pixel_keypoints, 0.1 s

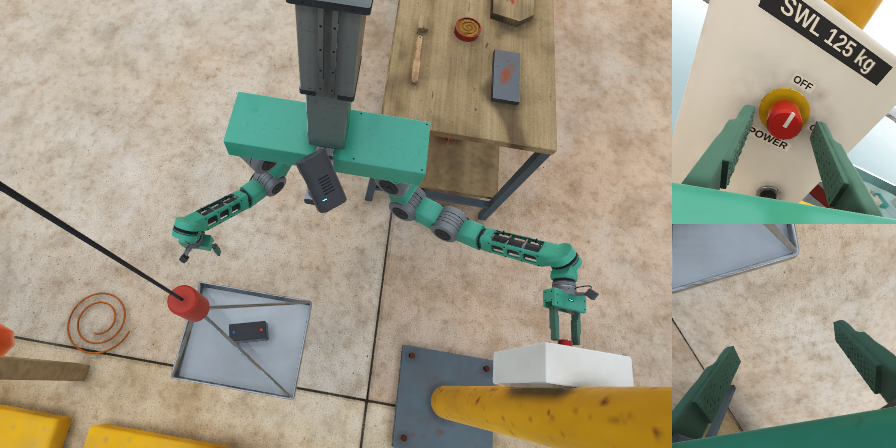R -517 102 1667, -4 36 93, -99 -16 2, 104. L 644 328 1191, -16 92 -36, -94 -25 -22, 60. Base. Camera 2396, 4 -35 -93

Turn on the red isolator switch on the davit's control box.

R360523500 L726620493715680493738688493 B500500500
